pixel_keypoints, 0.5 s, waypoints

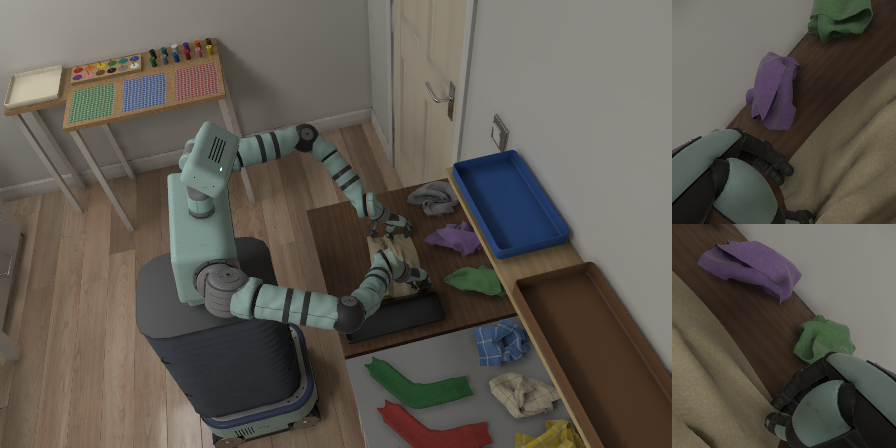R 255 200 1755, 9 64 76, 98 -19 4, 1, tips 13 35 102, 17 47 103, 4 50 104. L 214 41 1890, 12 63 76, -98 20 -2, 35, tips 12 -16 104, 18 -63 105, 3 -64 106. Base. Camera 2262, -9 -64 -76

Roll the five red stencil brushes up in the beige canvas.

R580560501578593501581592501t500503499i500499500m500499500 L559483501550521501569515501t502503501i500500500m500501499 B500500500
